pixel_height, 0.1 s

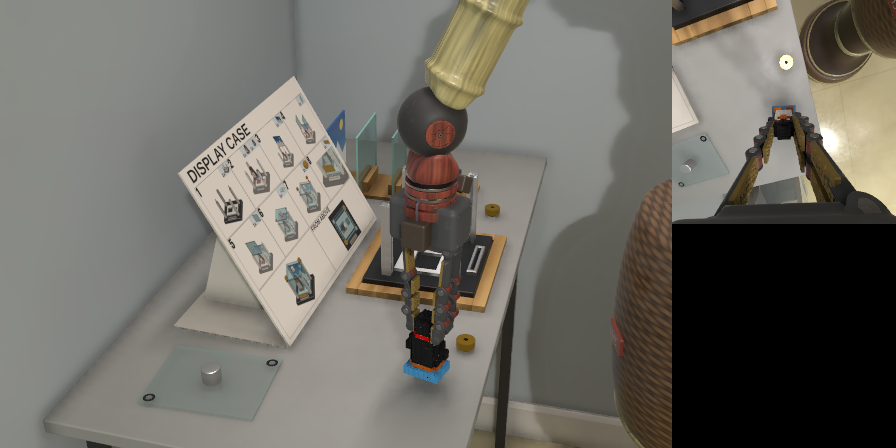R 99 682 1015, 0 100 0, 85 1 -52, 29. Base. Camera 794, -1 47 88, 100 3 0

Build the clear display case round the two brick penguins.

R427280170500500500490 B500500500
